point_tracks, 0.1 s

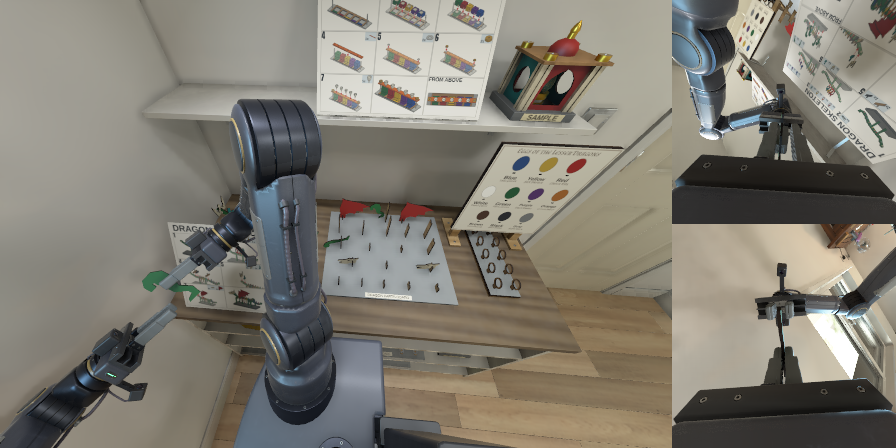R -353 120 471, -68 65 -34, 56 16 -81, 3. L -360 192 482, 67 -65 35, -56 -15 81, 18. Base. Head -86 49. Camera 761, 0 -65 -76
0: (216.3, 241.6, 0.512)
1: (167.5, 278.3, 0.480)
2: (167.0, 282.4, 0.461)
10: (110.9, 360.2, 0.441)
11: (168.1, 307.9, 0.498)
12: (167.3, 316.3, 0.467)
base: (0.000, 0.000, 0.000)
head: (-1.499, 0.864)

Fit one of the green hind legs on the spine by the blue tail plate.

0: (216.3, 241.6, 0.512)
1: (167.5, 278.6, 0.479)
2: (167.0, 282.1, 0.463)
10: (116.7, 356.1, 0.444)
11: (173.1, 304.8, 0.500)
12: (172.4, 313.1, 0.469)
head: (-1.497, 0.863)
